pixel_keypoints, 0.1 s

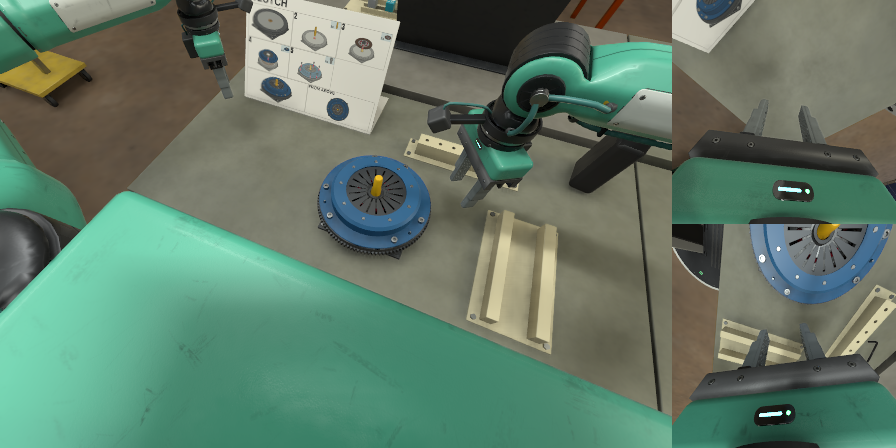R 220 -62 478, -1 47 88, -13 -87 47, 46. L -256 -321 641, 0 49 87, 33 82 -46, 46. Base. Camera 1402, 0 -47 -88

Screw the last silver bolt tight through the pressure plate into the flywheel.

done
